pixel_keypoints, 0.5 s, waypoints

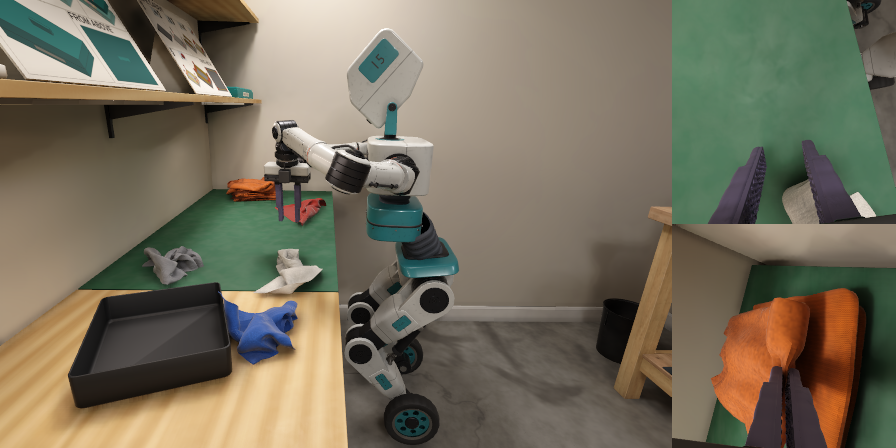R -310 -216 1830, -84 53 15, 54 74 40, 5. L -143 -22 1140, -1 92 40, 99 6 -10, 39. Base. Camera 443, 2 -95 -31

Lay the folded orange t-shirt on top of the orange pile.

R462421508441439509442441506 B500500500
